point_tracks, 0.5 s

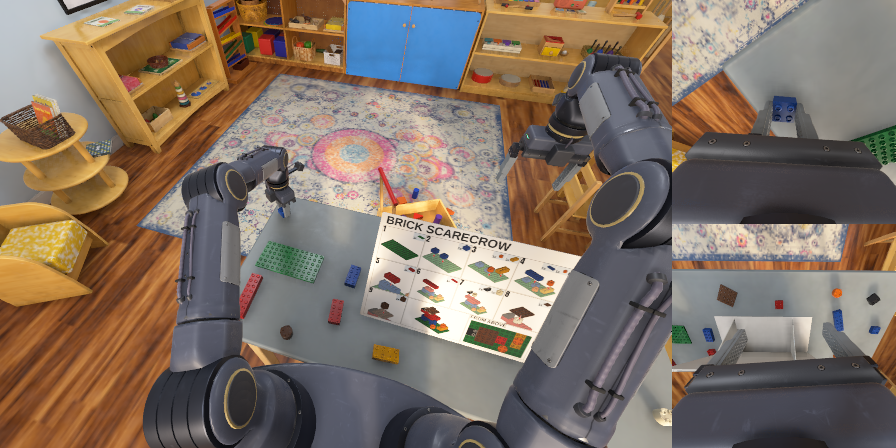R 434 -98 641, 0 62 79, 98 16 -12, 110. L -180 -49 990, -1 62 78, 62 62 -48, 31. Base. Camera 768, 0 -62 -78
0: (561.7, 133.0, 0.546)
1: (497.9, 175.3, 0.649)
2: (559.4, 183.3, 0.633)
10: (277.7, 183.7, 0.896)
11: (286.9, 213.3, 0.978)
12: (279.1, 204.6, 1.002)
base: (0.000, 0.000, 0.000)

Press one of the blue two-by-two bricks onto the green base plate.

0: (561.8, 133.0, 0.546)
1: (498.0, 175.3, 0.649)
2: (559.6, 183.4, 0.633)
10: (269.4, 193.2, 0.825)
11: (280.1, 222.0, 0.912)
12: (272.0, 216.7, 0.926)
